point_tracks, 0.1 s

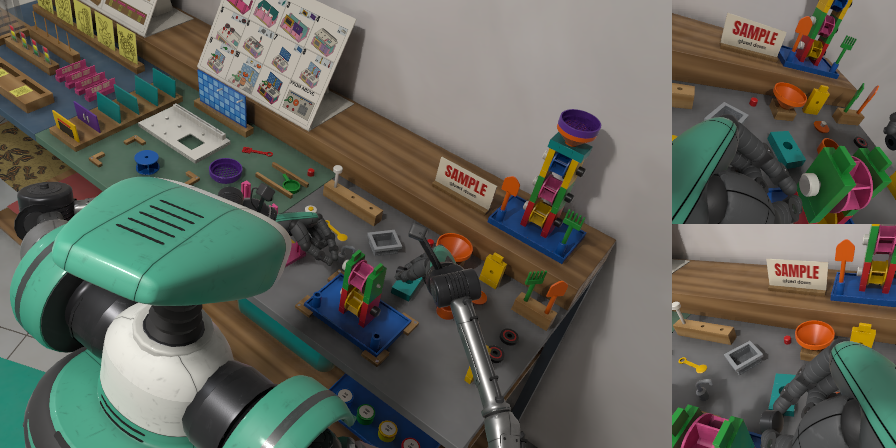R 132 87 1261, -57 26 78, 63 -47 62, 7, tips 15 30 125, 16 60 126, 6 44 68, -10 41 60, -21 40 55. L -11 65 1335, 61 79 0, -63 48 -61, 0, tips 15 -39 123, 17 -54 124, 6 -44 72, -10 -40 65, -22 -39 58. Base. Camera 1079, 10 -73 -67
0: (451.0, 255.6, 1.168)
1: (401.5, 273.4, 1.253)
2: (409.8, 265.9, 1.270)
3: (0.015, 0.030, 0.125)
4: (0.016, 0.060, 0.126)
5: (0.006, 0.044, 0.068)
6: (-0.010, 0.041, 0.060)
7: (-0.021, 0.040, 0.055)
10: (292.2, 208.1, 1.335)
11: (326.2, 258.7, 1.329)
12: (332.6, 253.5, 1.341)
13: (0.015, -0.039, 0.123)
14: (0.017, -0.054, 0.124)
15: (0.006, -0.044, 0.072)
16: (-0.010, -0.040, 0.065)
17: (-0.022, -0.039, 0.058)
base: (0.000, 0.000, 0.000)

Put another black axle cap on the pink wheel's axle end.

0: (452.4, 291.0, 1.184)
1: (397.2, 291.1, 1.264)
2: (403.3, 285.5, 1.276)
3: (0.016, 0.035, 0.124)
4: (0.016, 0.055, 0.125)
5: (0.006, 0.044, 0.069)
6: (-0.010, 0.041, 0.061)
10: (292.6, 209.3, 1.335)
11: (327.0, 259.6, 1.328)
12: (333.3, 254.4, 1.341)
13: (0.015, -0.038, 0.124)
14: (0.016, -0.057, 0.126)
15: (0.006, -0.043, 0.075)
16: (-0.010, -0.040, 0.066)
17: (-0.021, -0.039, 0.060)
